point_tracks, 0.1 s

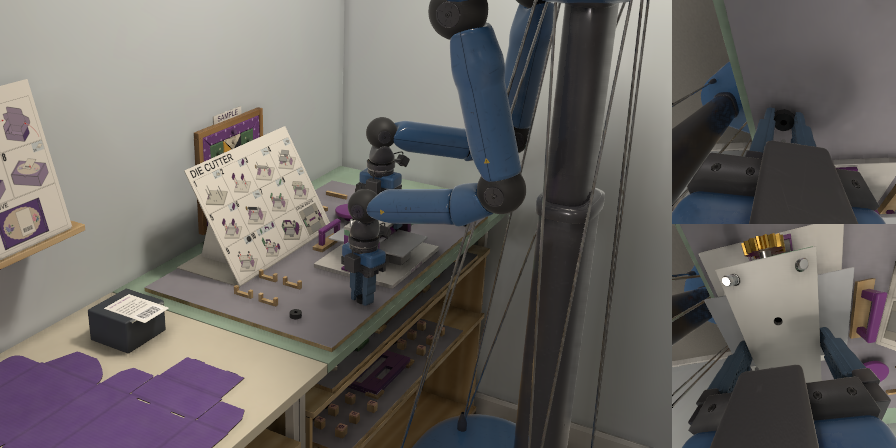R 108 -13 2259, -1 92 40, -85 -21 47, 94. L 61 166 2083, -1 92 39, -70 -29 66, 26. Base. Camera 1001, 1 -92 -39
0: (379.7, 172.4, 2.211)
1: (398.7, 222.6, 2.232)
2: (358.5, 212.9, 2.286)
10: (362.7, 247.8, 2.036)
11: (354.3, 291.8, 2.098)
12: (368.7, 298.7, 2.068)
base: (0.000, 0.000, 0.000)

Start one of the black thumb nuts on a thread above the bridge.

0: (379.7, 169.5, 2.208)
1: (398.8, 219.8, 2.229)
2: (358.5, 210.2, 2.283)
10: (362.7, 247.9, 2.036)
11: (358.3, 293.9, 2.090)
12: (364.5, 296.9, 2.077)
